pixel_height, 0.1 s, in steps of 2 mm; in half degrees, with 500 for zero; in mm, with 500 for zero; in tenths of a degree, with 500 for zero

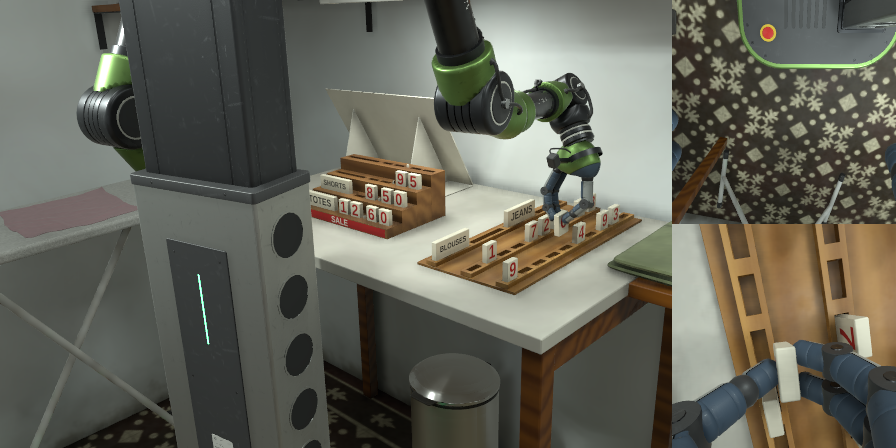R 426 458 1292, -22 98 -1, -60 -13 79, 6, tips 0 -10 144, 12 13 146, -12 13 146. L -242 625 1242, 2 100 2, -66 2 -75, 126, tips 0 75 145, 12 -74 147, -12 -74 147. Base. Camera 1398, -2 33 94, 100 7 0

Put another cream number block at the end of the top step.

R543199481516518501494t500528483i500478489m500476488 L237320387
